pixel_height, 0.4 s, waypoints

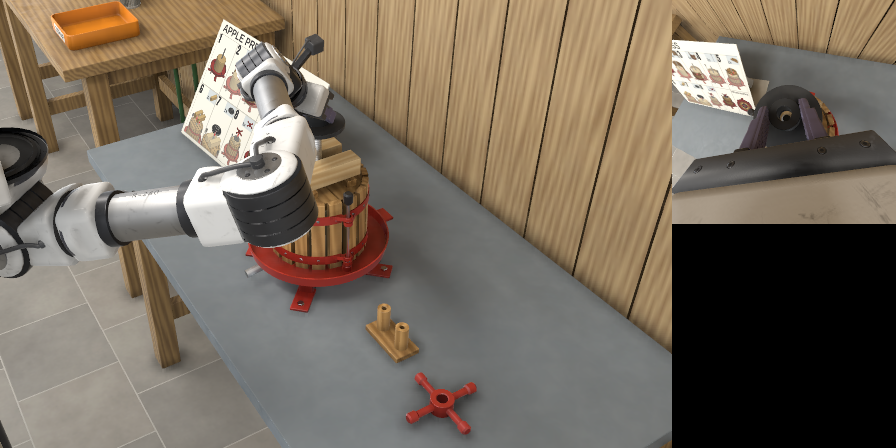R -31 701 1231, 35 69 64, 88 1 -48, 41. Base. Camera 1048, 0 61 79, 100 0 0

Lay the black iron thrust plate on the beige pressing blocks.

R315115339500499500460
